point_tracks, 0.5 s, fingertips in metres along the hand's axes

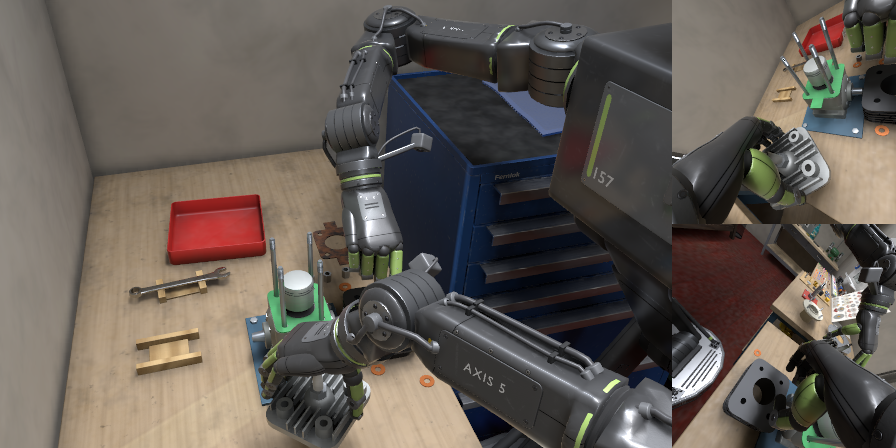R 66 80 893, 1 82 57, 26 55 -79, 22, tips 16 21 106, 17 73 107, 6 43 74, -10 40 66, -22 39 59. L -19 202 729, 0 82 57, 86 29 -42, 83, tips 15 2 125, 21 -95 126, 4 -96 126, -13 -96 122, -27 -93 108. Base. Camera 706, 0 -82 -57
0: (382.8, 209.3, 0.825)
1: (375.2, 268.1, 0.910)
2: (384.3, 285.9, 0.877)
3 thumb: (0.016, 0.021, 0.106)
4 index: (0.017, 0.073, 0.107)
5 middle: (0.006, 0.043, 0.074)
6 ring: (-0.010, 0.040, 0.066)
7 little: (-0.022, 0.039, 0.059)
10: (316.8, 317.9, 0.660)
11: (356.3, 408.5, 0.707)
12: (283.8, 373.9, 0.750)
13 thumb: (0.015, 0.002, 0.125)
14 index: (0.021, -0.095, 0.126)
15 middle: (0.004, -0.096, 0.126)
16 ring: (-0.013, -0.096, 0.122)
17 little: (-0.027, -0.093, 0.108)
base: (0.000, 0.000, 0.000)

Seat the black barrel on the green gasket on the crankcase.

0: (382.9, 209.3, 0.825)
1: (367.9, 253.5, 0.939)
2: (392.9, 302.6, 0.847)
3 thumb: (0.015, -0.030, 0.112)
4 index: (0.020, 0.126, 0.109)
5 middle: (0.004, 0.118, 0.113)
6 ring: (-0.015, 0.101, 0.113)
7 little: (-0.027, 0.080, 0.101)
10: (316.9, 317.0, 0.659)
11: (350.9, 405.2, 0.709)
12: (288.7, 375.6, 0.746)
13 thumb: (0.014, -0.029, 0.125)
14 index: (0.021, -0.081, 0.127)
15 middle: (0.005, -0.086, 0.126)
16 ring: (-0.012, -0.090, 0.123)
